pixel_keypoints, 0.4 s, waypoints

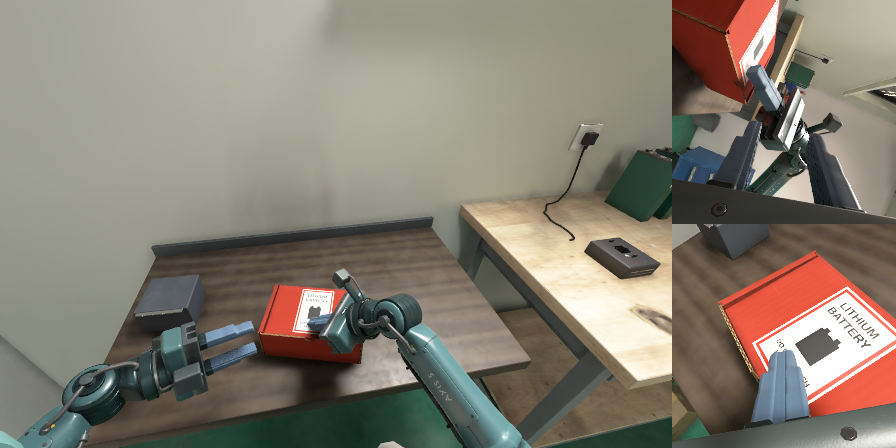R -44 209 595, -69 30 66, 45 -53 71, 0. L -155 201 495, 87 -18 46, 3 -91 -41, 40. Base. Head 10 36. Camera 616, 0 -81 -59

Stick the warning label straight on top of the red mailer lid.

R521638486477651488482640488 L333713502409651501413689501 B500500500
